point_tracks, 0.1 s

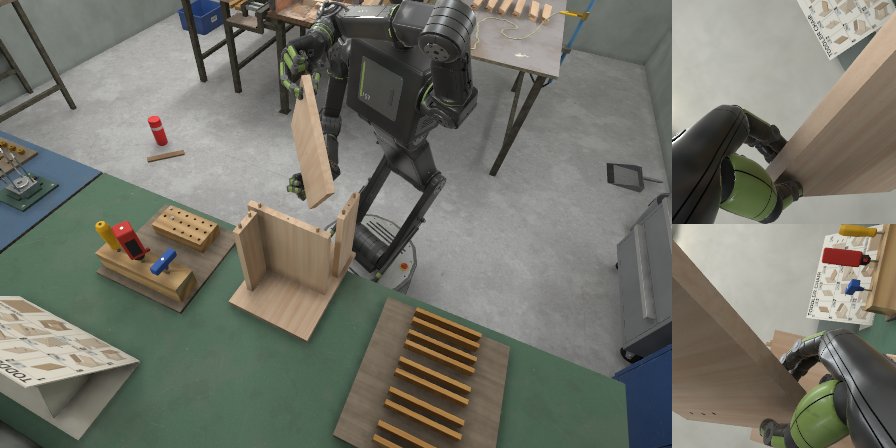R -78 -112 1060, 25 28 -92, -96 21 -20, 41, tips 15 18 124, 24 75 125, 7 75 125, -10 40 66, -21 39 59. L -65 -286 800, 24 88 -41, 97 -17 20, 11, tips 16 -32 124, 24 -58 125, 7 -58 125, -11 -43 56, -22 -42 51. Base. Camera 1778, 6 -64 -77
0: (300.3, 176.4, 1.171)
1: (317.9, 181.5, 1.066)
2: (296.9, 185.5, 1.054)
3: (0.015, 0.018, 0.124)
4: (0.024, 0.075, 0.125)
5: (0.007, 0.075, 0.125)
6: (-0.010, 0.040, 0.066)
7: (-0.021, 0.039, 0.059)
10: (293.8, 50.7, 0.850)
11: (311.6, 88.8, 0.804)
12: (297.4, 90.2, 0.797)
13: (0.016, -0.032, 0.124)
14: (0.024, -0.058, 0.125)
15: (0.007, -0.058, 0.125)
16: (-0.011, -0.043, 0.056)
17: (-0.022, -0.042, 0.051)
base: (0.000, 0.000, 0.000)

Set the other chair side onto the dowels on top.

0: (300.3, 176.4, 1.172)
1: (318.0, 181.5, 1.067)
2: (296.8, 185.5, 1.055)
5: (0.006, 0.075, 0.125)
7: (-0.021, 0.040, 0.059)
10: (293.9, 49.8, 0.849)
11: (309.2, 88.0, 0.802)
12: (300.0, 88.9, 0.798)
13: (0.018, -0.079, 0.096)
14: (0.018, -0.030, 0.110)
15: (0.005, -0.034, 0.110)
16: (-0.011, -0.043, 0.055)
